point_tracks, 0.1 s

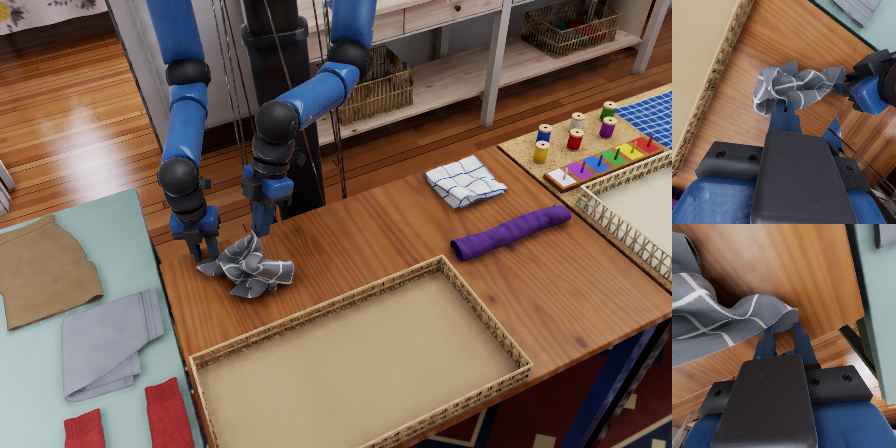R -290 66 1187, 7 71 70, -100 9 1, 28. L -149 9 1048, -20 86 48, -69 -47 55, 2. Base. Camera 872, -7 -71 -70
0: (191.4, 213.8, 1.103)
1: (215.9, 251.7, 1.186)
2: (194.9, 253.6, 1.187)
10: (268.0, 173.1, 0.990)
11: (256.4, 225.2, 1.054)
12: (263.2, 230.4, 1.042)
base: (0.000, 0.000, 0.000)

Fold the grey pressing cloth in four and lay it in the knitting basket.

0: (192.2, 215.7, 1.106)
1: (216.7, 253.5, 1.189)
2: (195.6, 255.4, 1.189)
10: (268.0, 172.9, 0.990)
11: (256.5, 225.1, 1.053)
12: (263.0, 230.1, 1.042)
